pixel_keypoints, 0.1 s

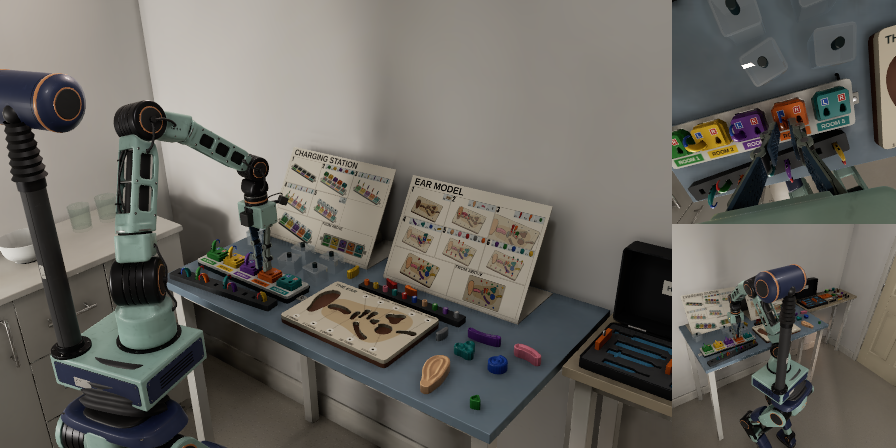R -204 107 1953, 6 92 39, 74 22 -63, 18. Base. Camera 935, -5 -92 -40

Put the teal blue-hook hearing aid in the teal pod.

R422491498422547498431552498
